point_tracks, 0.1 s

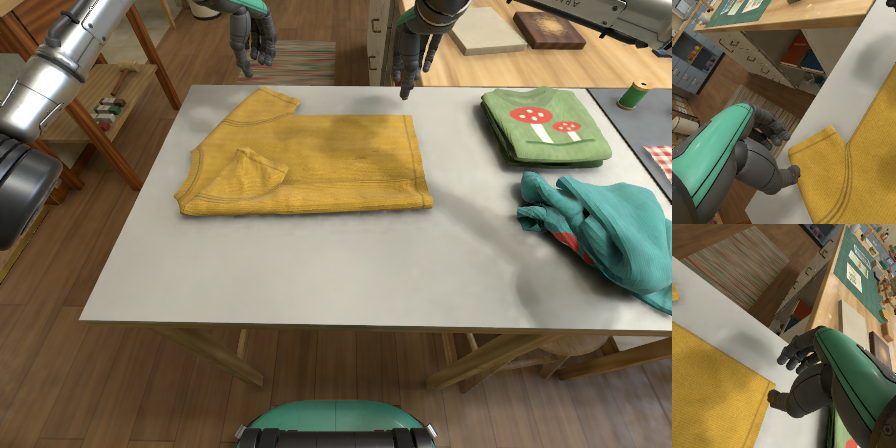R 114 -241 528, 0 60 80, -1 -80 60, 36, tips 15 21 125, 21 72 125, 4 72 125, -13 73 122, -27 74 109. L -142 -288 557, -3 58 81, -48 70 -53, 36, tips 15 -22 124, 21 -72 125, 4 -73 125, -13 -73 122, -28 -75 109. Base. Head 0 46. Camera 1240, 0 -56 -83
0: (416.3, -1.6, 0.432)
1: (404.1, 90.4, 0.511)
2: (399.5, 73.1, 0.545)
3: (0.015, 0.021, 0.125)
4: (0.021, 0.072, 0.125)
5: (0.004, 0.072, 0.125)
6: (-0.013, 0.073, 0.122)
7: (-0.027, 0.074, 0.109)
10: (241.9, -18.2, 0.460)
11: (246.4, 69.8, 0.542)
12: (265.3, 56.4, 0.572)
13: (0.015, -0.022, 0.124)
14: (0.021, -0.072, 0.125)
15: (0.004, -0.073, 0.125)
16: (-0.013, -0.073, 0.122)
17: (-0.028, -0.075, 0.109)
base: (0.000, 0.000, 0.000)
head: (-0.001, 0.801)

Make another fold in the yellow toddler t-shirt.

0: (415.7, 0.6, 0.433)
1: (403.7, 92.0, 0.513)
2: (399.1, 74.7, 0.546)
5: (0.004, 0.073, 0.125)
10: (242.3, -16.2, 0.461)
11: (246.5, 71.4, 0.544)
12: (265.5, 57.9, 0.573)
13: (0.015, -0.021, 0.124)
